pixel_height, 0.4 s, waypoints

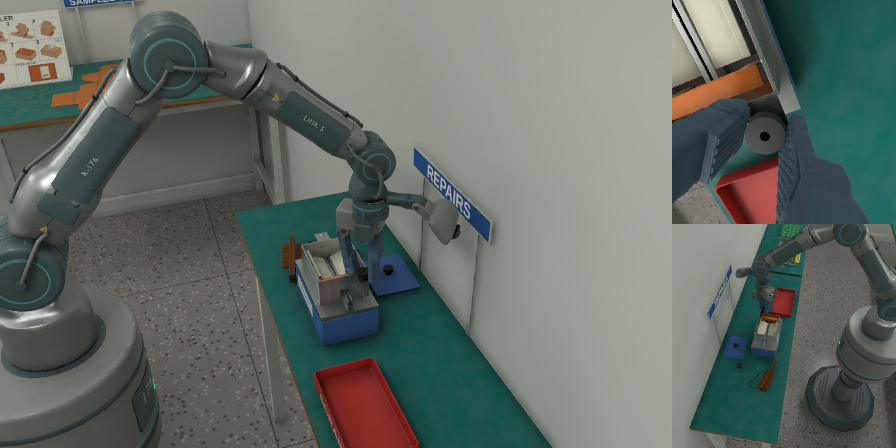R 40 742 1007, 0 100 1, 93 1 -35, 25. Base. Camera 898, -2 53 85, 100 3 0

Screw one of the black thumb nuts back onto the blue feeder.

R367274154499580500494 B500500500
